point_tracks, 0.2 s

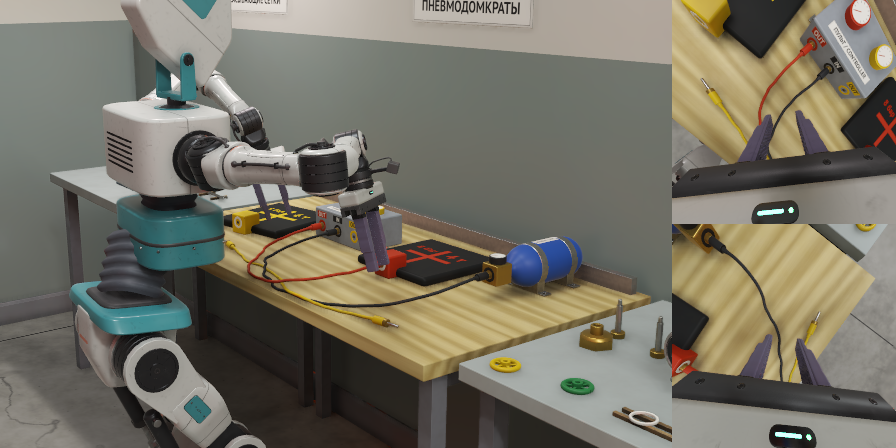R 89 83 2053, 24 96 13, -46 23 -86, 44. L -150 -31 2481, 26 87 43, 96 -27 -4, 44. Base. Camera 708, 0 -97 -25
0: (363.7, 207.8, 2.037)
1: (382.8, 257.8, 2.080)
2: (370.3, 265.7, 2.025)
10: (263.4, 170.1, 2.430)
11: (288.8, 207.8, 2.480)
12: (265.3, 214.5, 2.483)
base: (0.000, 0.000, 0.000)

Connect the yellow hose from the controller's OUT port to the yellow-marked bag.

0: (365.1, 215.4, 2.005)
1: (385.5, 267.1, 2.041)
2: (368.4, 274.5, 1.992)
10: (248.6, 170.0, 2.449)
11: (267.0, 208.8, 2.511)
12: (243.2, 213.5, 2.502)
